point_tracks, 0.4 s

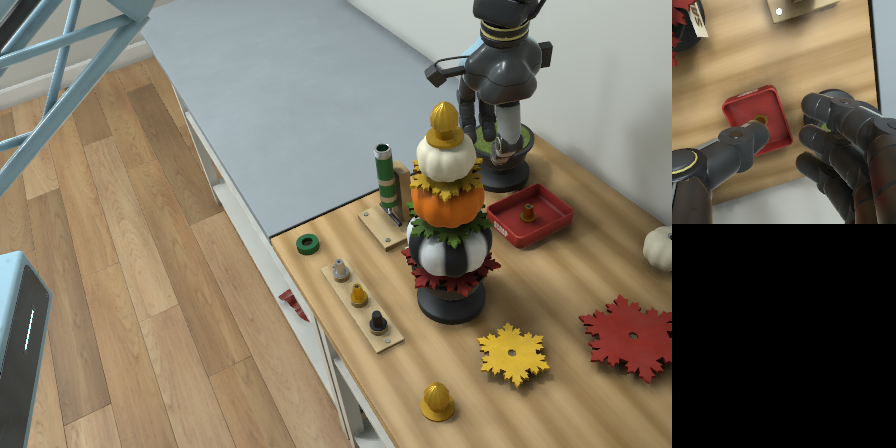R 236 -125 923, 13 65 75, -12 -74 66, 26, tips 0 -26 176, 30 23 178, 0 24 178, -30 23 178. Camera 730, -15 -72 -68
0: (499.6, 71.4, 0.833)
1: (498.2, 149.0, 0.908)
2: (489.4, 128.9, 0.938)
3: (0.000, -0.026, 0.176)
4: (0.030, 0.023, 0.178)
5: (0.000, 0.024, 0.178)
6: (-0.030, 0.023, 0.178)

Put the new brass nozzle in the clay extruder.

0: (426.3, 36.8, 0.801)
1: (427.6, 121.0, 0.875)
2: (426.8, 100.4, 0.905)
3: (0.000, -0.025, 0.176)
4: (0.030, 0.024, 0.178)
